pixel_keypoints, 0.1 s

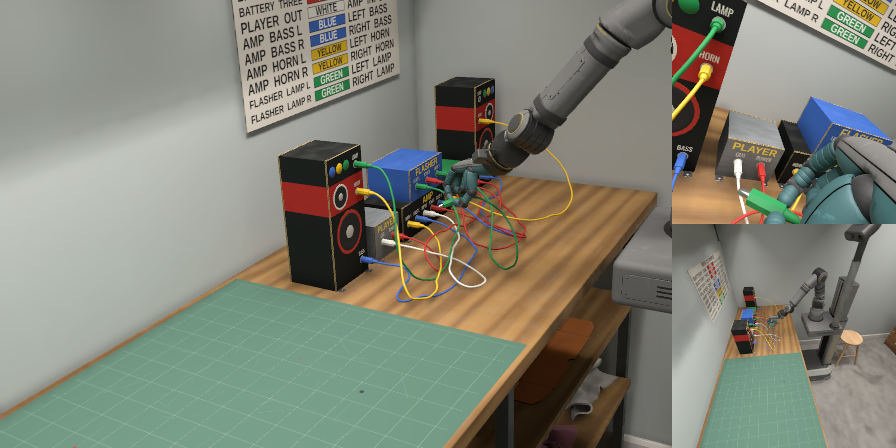R 219 -36 1525, -32 90 30, -41 -42 81, 2, tips 16 28 90, 15 48 91, 6 37 53. Base. Camera 664, -7 -93 -35

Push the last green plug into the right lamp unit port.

R650357530626443537623438534t500503499i501496499m500501499 B500500500
